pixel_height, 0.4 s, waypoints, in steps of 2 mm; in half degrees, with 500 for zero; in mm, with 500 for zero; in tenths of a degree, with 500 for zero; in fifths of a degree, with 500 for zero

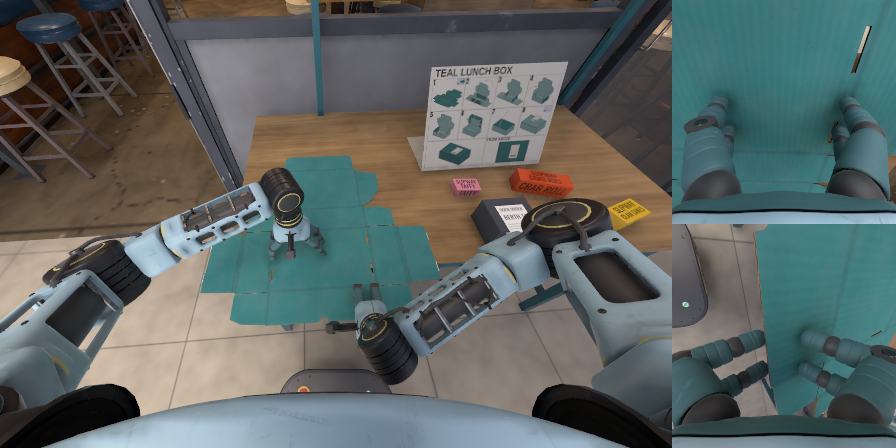R 68 589 171, -4 86 51, -5 -51 86, 29, tips 19 -23 109, 19 23 109, -19 23 109, -19 -23 109. L -102 560 322, 0 100 1, -100 0 -10, 112, tips 19 65 131, 19 -66 131, -19 -66 131, -19 66 131. Base. Head 0 54. Camera 1355, 0 81 58, 100 0 0

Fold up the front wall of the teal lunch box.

R364299391484500498499t500500500i500500500m500500500r500500500 L296249393499500500489t501496502i500509503m500505502r500495502 B500500500
